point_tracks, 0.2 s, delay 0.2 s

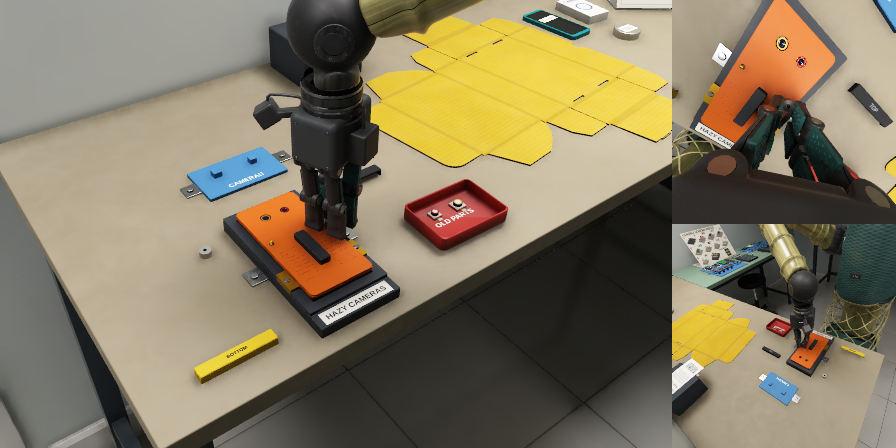R -6 -11 774, -1 77 64, 51 -55 66, 13. Base. Camera 536, 1 -77 -64
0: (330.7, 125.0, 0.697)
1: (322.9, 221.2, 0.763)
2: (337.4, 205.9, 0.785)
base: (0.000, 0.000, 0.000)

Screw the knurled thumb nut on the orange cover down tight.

0: (327.4, 126.1, 0.693)
1: (318.3, 220.3, 0.763)
2: (336.2, 209.4, 0.778)
